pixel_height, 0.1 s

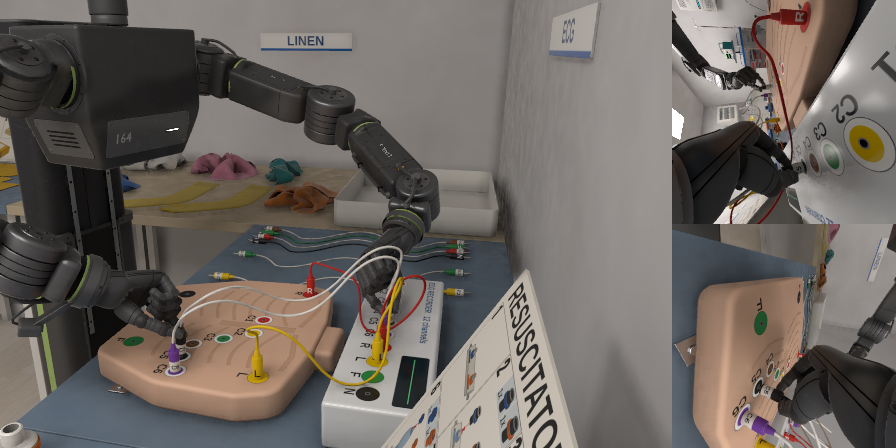R -209 358 651, 75 63 -21, 22 5 97, 0, tips 2 31 103, 13 49 105, 6 37 54, -8 35 49, -18 34 44. L 75 348 714, 21 64 -74, 96 3 29, 0, tips 14 -31 104, 13 -49 105, 6 -38 53, -8 -36 47, -18 -35 43. Base. Camera 431, 0 30 95, 100 0 0

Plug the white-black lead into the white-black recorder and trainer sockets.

R176330078500500501502t501498500i500502500m500500501r500500500l500500501 L388309078501500500500t509467481i509534479m500500500r500500500l501500501 B500500500
